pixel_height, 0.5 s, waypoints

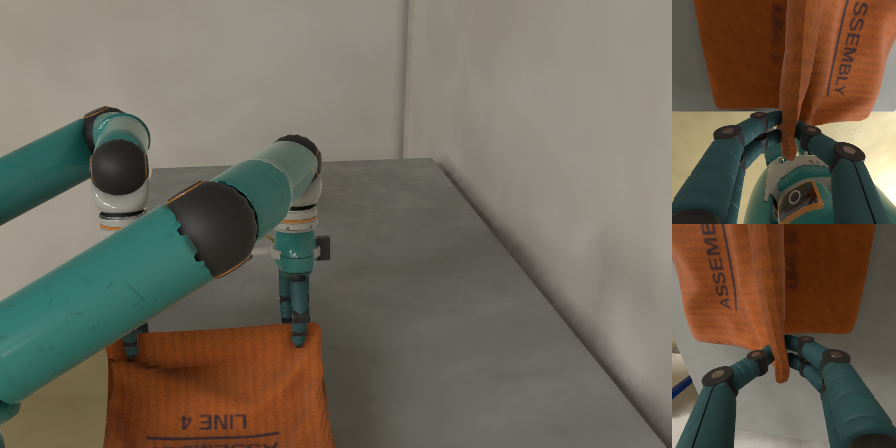R -48 579 1025, 2 99 -15, -14 15 98, 3, tips 0 -15 145, 12 4 146, -12 6 147. L -266 577 994, 2 99 -15, 15 -15 -98, 5, tips 0 15 146, 12 -7 146, -12 -7 146. Base. Camera 763, 0 38 93, 100 -1 0

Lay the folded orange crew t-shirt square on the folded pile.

R292343127491500499497t500529484i500476486m500476486 L138352128490500499495t500469482i500524487m500522488 B500500500
